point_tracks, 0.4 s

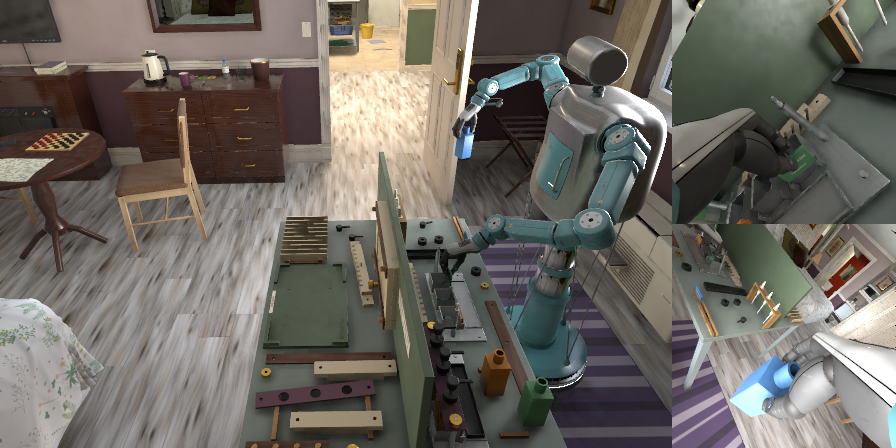R 575 -398 2052, 2 84 54, -90 25 -36, 47, tips 15 15 125, 21 78 125, 4 78 125. L 391 160 1577, -17 88 44, 99 16 5, 1, tips 15 -39 125, 21 -54 126, 4 -55 125. Base. Camera 1050, -2 -84 -54
0: (467.4, 107.6, 1.988)
1: (469.8, 132.6, 2.064)
2: (457.7, 135.2, 2.040)
3: (0.015, 0.015, 0.125)
4: (0.021, 0.078, 0.125)
5: (0.004, 0.078, 0.125)
10: (458.8, 239.5, 1.524)
11: (451.8, 270.2, 1.577)
12: (445.9, 269.2, 1.576)
13: (0.015, -0.039, 0.125)
14: (0.021, -0.054, 0.126)
15: (0.004, -0.055, 0.125)
base: (0.000, 0.000, 0.000)

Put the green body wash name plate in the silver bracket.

0: (467.4, 107.6, 1.988)
1: (468.4, 132.8, 2.061)
2: (459.0, 134.9, 2.042)
3: (0.016, 0.028, 0.123)
4: (0.021, 0.070, 0.124)
5: (0.004, 0.073, 0.124)
10: (457.2, 244.1, 1.512)
11: (451.2, 272.7, 1.577)
12: (445.5, 272.2, 1.576)
13: (0.016, -0.048, 0.122)
14: (0.021, -0.047, 0.124)
15: (0.005, -0.052, 0.124)
